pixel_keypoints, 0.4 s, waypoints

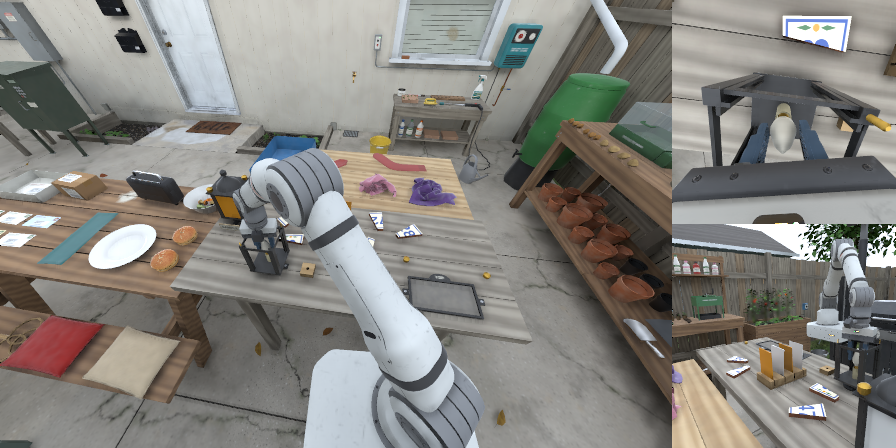R -254 80 812, 0 69 72, 100 -4 5, 39. Base. Camera 760, 0 -69 -72

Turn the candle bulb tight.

R421497500422535491436528508 B500500500
